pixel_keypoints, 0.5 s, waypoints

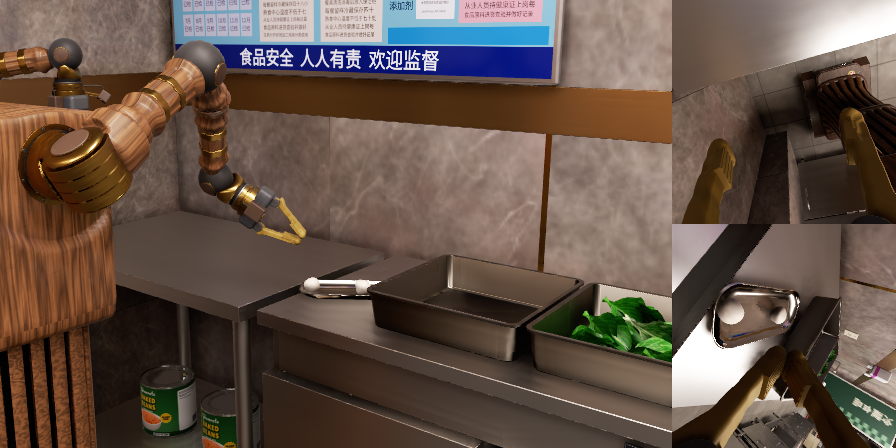R -80 25 1620, 82 57 9, 57 -79 -23, 0. L -599 -172 1753, 0 97 24, 79 15 -60, 100. Camera 536, 0 -97 -24

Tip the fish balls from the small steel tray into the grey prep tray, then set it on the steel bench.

R427461495466524495474511491 L234308500254391500223384500
